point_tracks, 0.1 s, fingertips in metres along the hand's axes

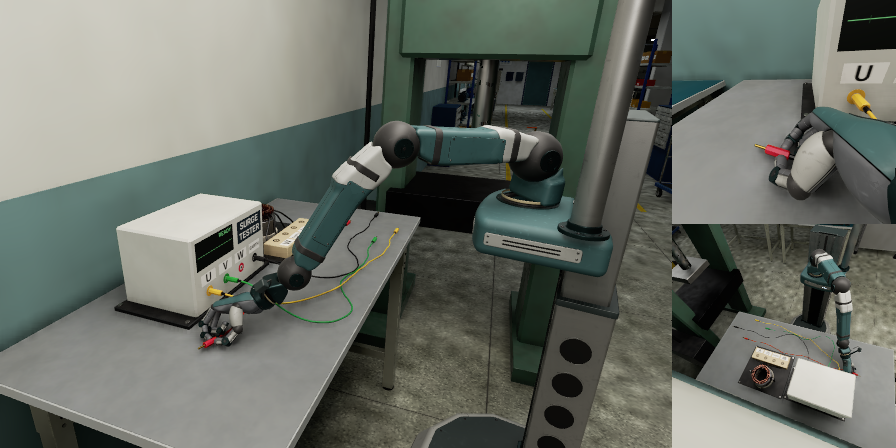R -271 263 938, -36 88 -32, -87 -19 46, 2, tips 18 34 106, 18 57 108, 7 44 67. Base. Camera 572, 2 -94 -34
0: (234.3, 292.8, 0.976)
1: (213.8, 345.8, 0.932)
2: (206.4, 342.6, 0.943)
3 thumb: (0.018, 0.034, 0.106)
4 index: (0.018, 0.057, 0.108)
5 middle: (0.007, 0.044, 0.067)
base: (0.000, 0.000, 0.000)

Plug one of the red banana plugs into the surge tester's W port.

0: (234.0, 284.9, 0.970)
1: (213.0, 337.7, 0.926)
2: (206.2, 334.9, 0.936)
3 thumb: (0.018, 0.038, 0.104)
4 index: (0.019, 0.051, 0.105)
5 middle: (0.007, 0.044, 0.064)
